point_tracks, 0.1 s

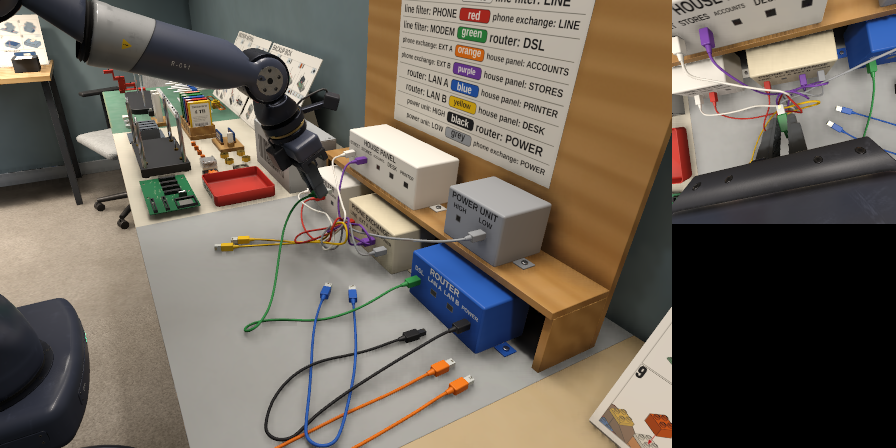R -34 -64 819, 35 69 63, 54 40 -74, 13. Base. Camera 486, 1 -88 -48
0: (288.2, 132.1, 0.743)
1: (311.5, 184.0, 0.831)
2: (320.9, 190.3, 0.807)
base: (0.000, 0.000, 0.000)

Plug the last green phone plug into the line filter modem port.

0: (273.3, 126.8, 0.784)
1: (299.7, 177.9, 0.866)
2: (304.6, 181.6, 0.851)
